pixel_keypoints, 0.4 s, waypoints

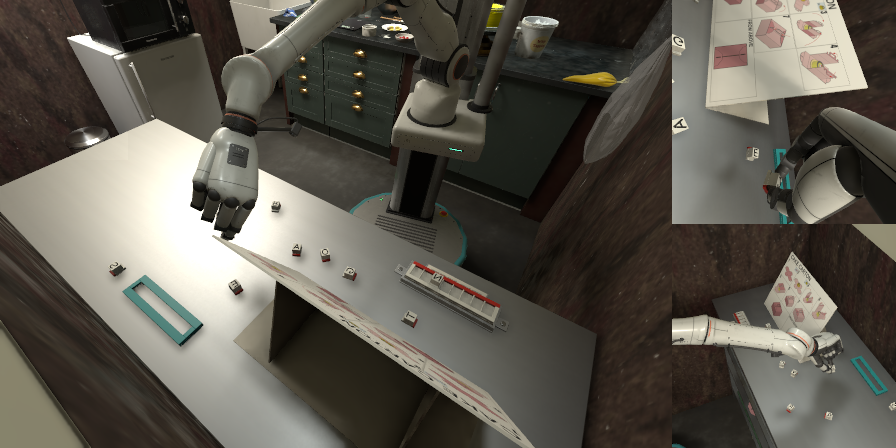R -227 9 643, -44 71 55, 22 68 -70, 5, tips 21 46 176, 24 81 178, 9 62 93, -14 58 82, -30 58 74. Base. Camera 585, 1 -69 -72

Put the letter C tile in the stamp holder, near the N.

R459430478442491495440500502t502516496i502486495m500501497r499502498l500501498 B500500500
